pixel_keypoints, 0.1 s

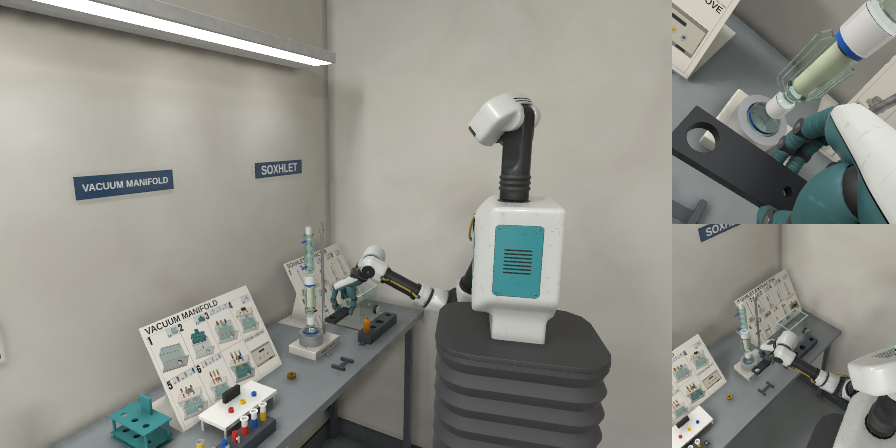R 29 298 1538, 1 98 19, -86 -9 50, 34, tips 15 21 124, 24 71 125, 6 70 125, -10 42 56, -22 42 51. Base. Camera 766, -1 -98 -19

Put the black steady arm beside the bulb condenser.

R506550500510601503501598498t502528491i498485496m500485495r500500500l501499501 B500500500
